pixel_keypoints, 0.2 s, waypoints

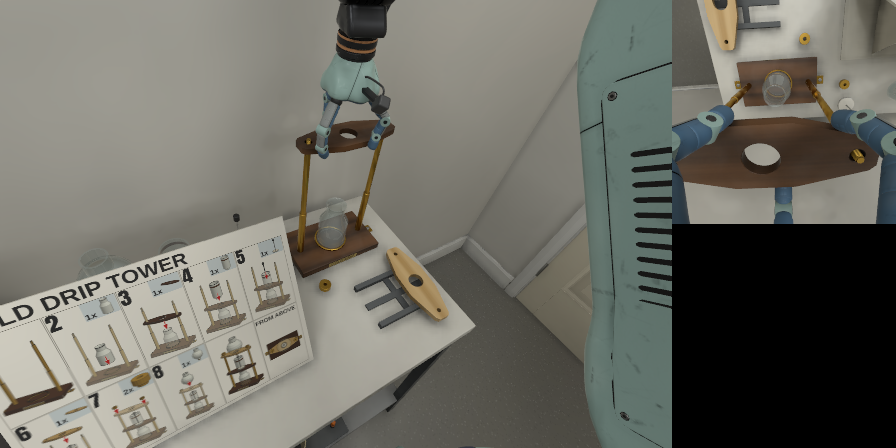R 11 -156 607, -12 67 74, -99 -12 -5, 92, tips 0 -57 146, 45 29 145, -45 26 147. Base. Camera 657, 13 -68 -72

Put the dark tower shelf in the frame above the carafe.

R514284514530384511478374513t500503500i494501500m510495499 B500500500
